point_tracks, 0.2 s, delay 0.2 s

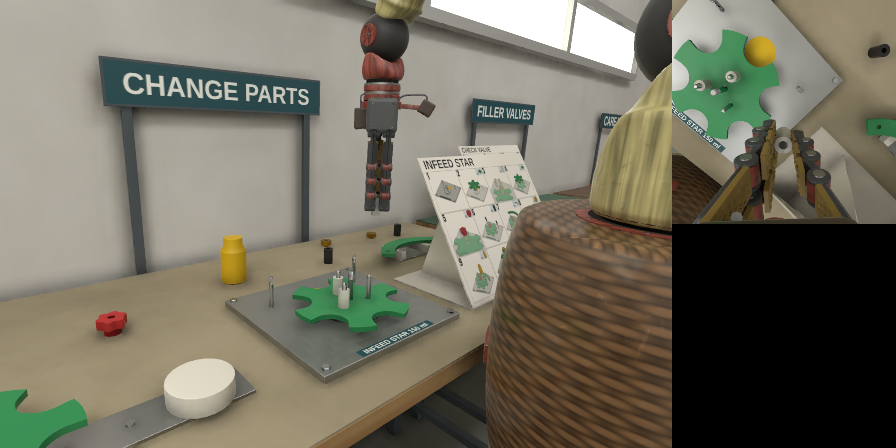R 76 -46 752, -2 97 25, 4 -25 97, 15. Base. Camera 1140, 2 -97 -23
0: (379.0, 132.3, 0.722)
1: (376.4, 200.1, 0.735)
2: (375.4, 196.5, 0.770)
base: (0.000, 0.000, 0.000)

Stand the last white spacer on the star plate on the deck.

0: (373.8, 155.2, 0.644)
1: (372.0, 230.3, 0.658)
2: (368.5, 225.9, 0.686)
